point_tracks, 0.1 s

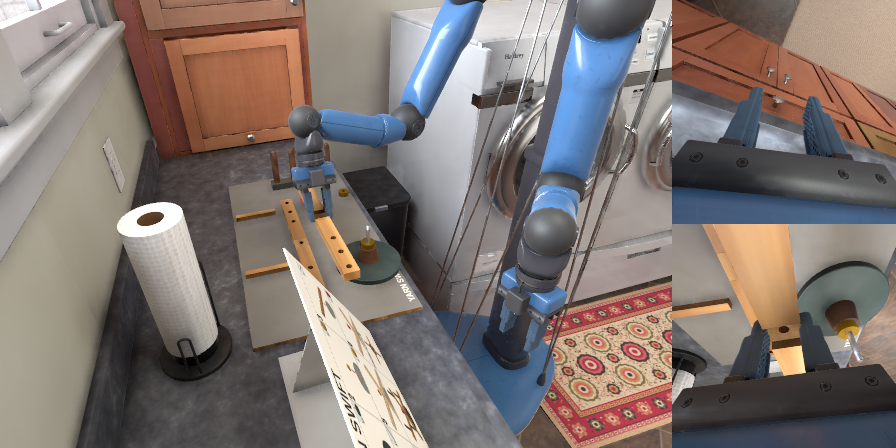R -39 -23 1025, 15 95 26, 95 -21 23, 34. L 336 201 769, 2 85 53, 50 45 -74, 45. Base. Camera 683, -4 -82 -56
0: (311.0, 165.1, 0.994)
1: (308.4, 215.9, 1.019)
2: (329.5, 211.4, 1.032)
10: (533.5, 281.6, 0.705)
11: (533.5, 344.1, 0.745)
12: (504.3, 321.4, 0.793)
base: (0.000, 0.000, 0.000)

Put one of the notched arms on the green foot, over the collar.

0: (330.1, 161.0, 0.964)
1: (334.1, 212.0, 0.993)
2: (342.0, 210.2, 0.998)
10: (533.6, 281.6, 0.705)
11: (533.6, 344.1, 0.745)
12: (504.4, 321.4, 0.793)
